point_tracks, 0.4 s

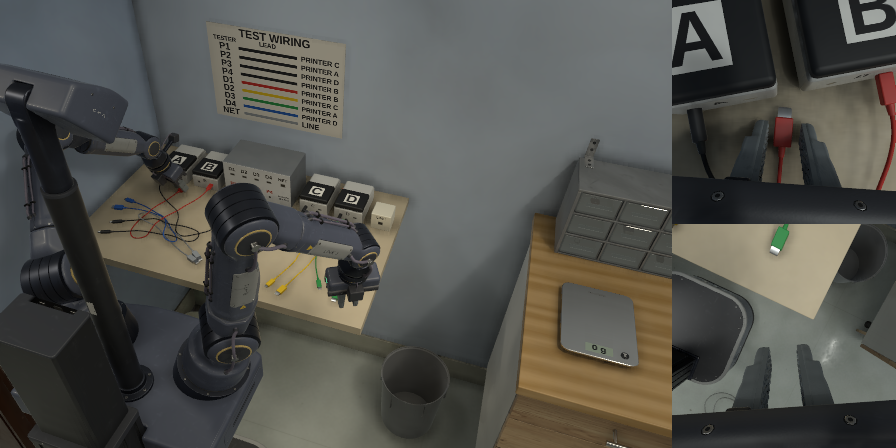R 27 175 1285, -7 60 80, 98 -11 17, 22. L -488 -119 1769, 21 45 87, 83 39 -40, 26. Base. Camera 1116, 3 -75 -66
0: (352.2, 272.1, 1.189)
1: (338.1, 301.2, 1.281)
2: (355.9, 298.7, 1.288)
10: (161.0, 164.2, 1.665)
11: (184.7, 187.5, 1.759)
12: (174.1, 182.3, 1.778)
base: (0.000, 0.000, 0.000)

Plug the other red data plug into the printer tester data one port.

0: (352.1, 272.1, 1.189)
1: (338.1, 301.2, 1.281)
2: (355.9, 298.7, 1.288)
10: (161.4, 166.4, 1.669)
11: (185.0, 189.5, 1.764)
12: (174.4, 184.2, 1.783)
